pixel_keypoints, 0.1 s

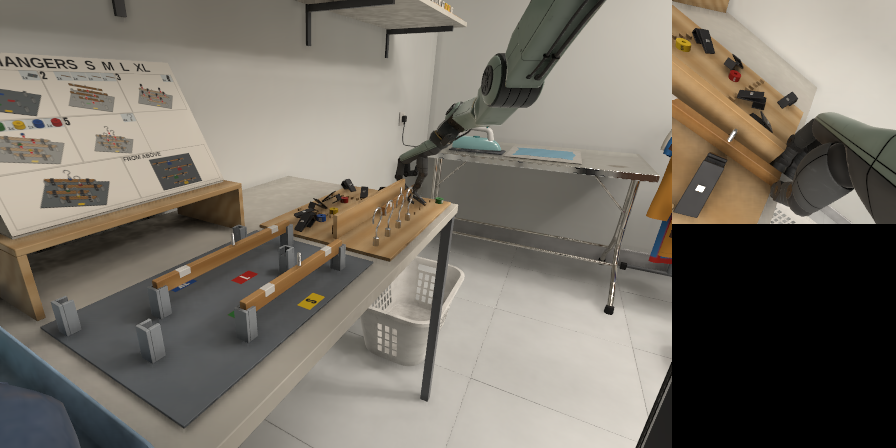R 242 -115 1202, -2 93 36, -88 -19 44, 6, tips 20 44 148, 31 69 149, 9 69 150, -13 49 76. Base. Camera 346, 2 -93 -36

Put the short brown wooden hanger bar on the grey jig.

R576387497576443499570442496t503528488i498487495m499486494r500500497 B500500500
